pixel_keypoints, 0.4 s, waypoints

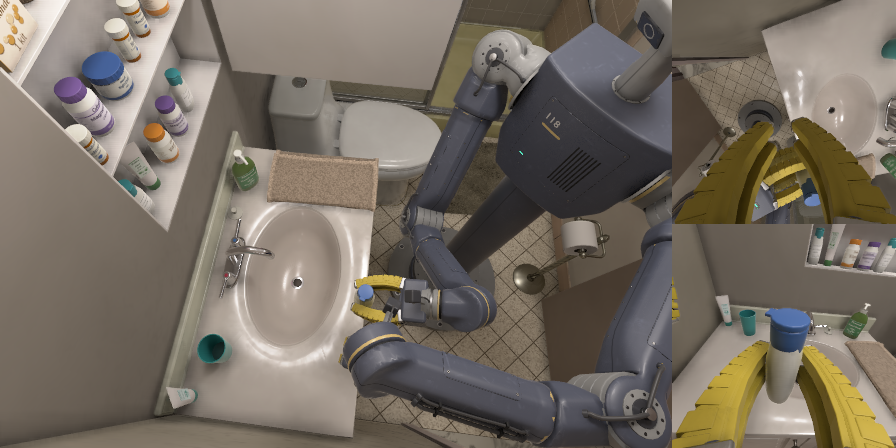R 47 164 851, -95 -3 31, 16 -91 39, 31. L 57 263 750, -1 32 95, -95 -29 9, 21. Camera 1066, 2 -39 -92

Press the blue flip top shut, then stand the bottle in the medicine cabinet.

R578556463520555473525527469 L540699478519691483548705480
